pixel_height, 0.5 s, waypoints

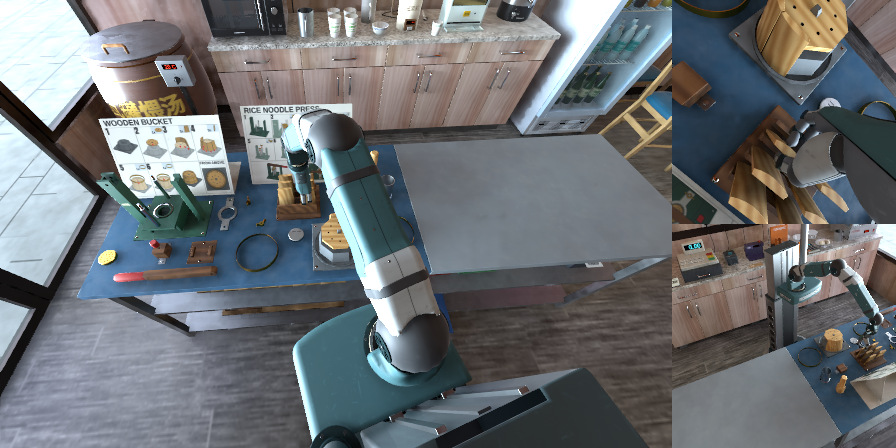R -109 738 677, -5 80 60, 6 60 -80, 4, tips 19 57 117, 22 74 99, 4 77 104. Base. Head -19 56. Camera 835, 0 83 57, 100 0 0

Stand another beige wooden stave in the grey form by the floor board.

R304177165500501500496t502509494i500499501m500499501 B500500500 E501500
